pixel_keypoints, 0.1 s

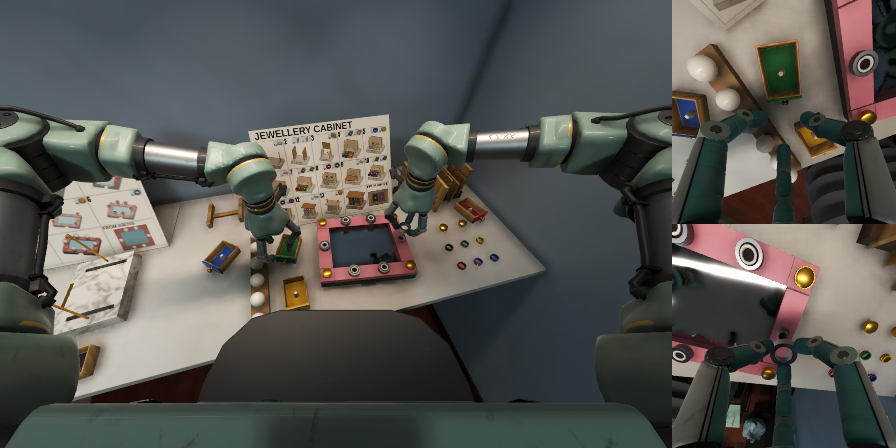R 190 4 609, 4 63 78, 100 4 -8, 27, tips 0 -22 146, 19 10 146, -18 11 146. L -151 57 572, 1 64 77, 97 -20 16, 44, tips 0 30 146, 26 -15 147, -26 -15 147. Base. Head 0 50. Camera 1380, 0 -64 -77

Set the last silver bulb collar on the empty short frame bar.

R578460520561505516573506518t500507498i493495497m508496496 L429485500454527501426536499t500500500i500500500m500500500 B500500500 E499500
